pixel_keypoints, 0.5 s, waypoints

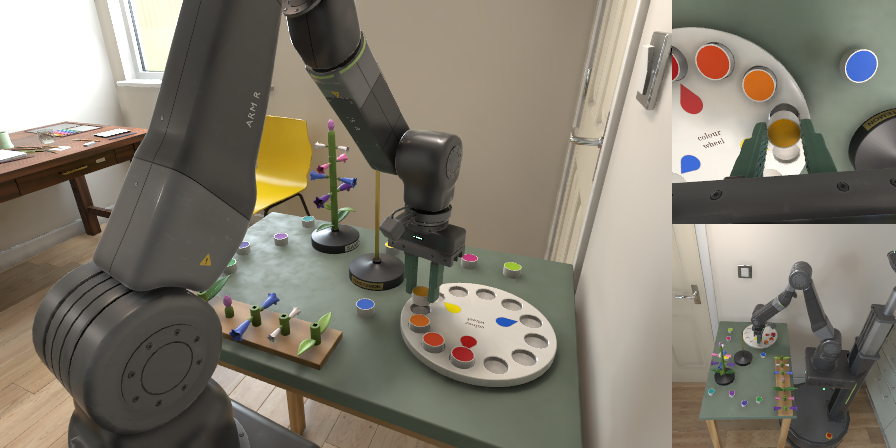R 143 108 694, 3 90 43, -76 -26 60, 31. Base. Camera 1258, -3 -90 -43

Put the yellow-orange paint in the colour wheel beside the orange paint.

R588500502596604504571590499 B500500500
